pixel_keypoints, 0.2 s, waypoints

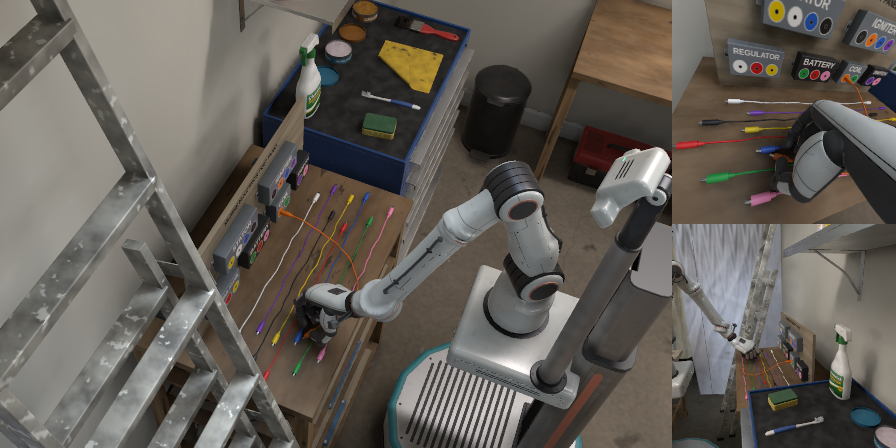R -72 278 1974, -32 72 61, -57 -66 48, 8, tips 25 46 155, 25 88 157, 9 61 105, -14 57 94, -30 55 84. Base. Camera 1737, 5 -61 -79

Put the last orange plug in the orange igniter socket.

R486614502473664503469656501t500500500i500500500m500500500r500500500l500500500 B500500500
